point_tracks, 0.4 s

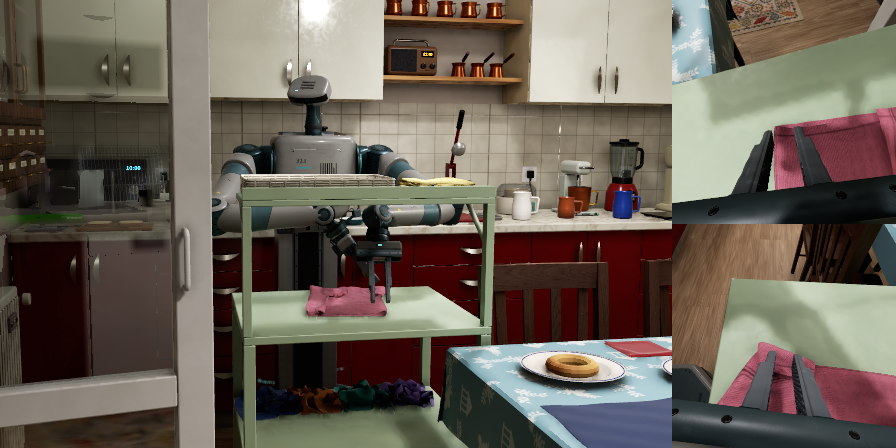R 118 170 2357, 61 78 12, 4 12 -99, 24. L 125 207 2113, 1 90 -44, -100 -1 -4, 31. Base. Camera 1301, 1 -99 -12
0: (349.5, 247.6, 2.342)
1: (372.2, 276.2, 2.378)
2: (373.5, 278.9, 2.335)
10: (377.9, 257.6, 2.165)
11: (370.5, 297.0, 2.112)
12: (388.6, 297.0, 2.114)
base: (0.000, 0.000, 0.000)

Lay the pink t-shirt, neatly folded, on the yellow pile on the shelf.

0: (352.3, 254.2, 2.344)
1: (375.0, 282.6, 2.381)
2: (376.4, 285.4, 2.337)
10: (377.2, 264.5, 2.162)
11: (369.8, 304.2, 2.109)
12: (387.9, 304.2, 2.111)
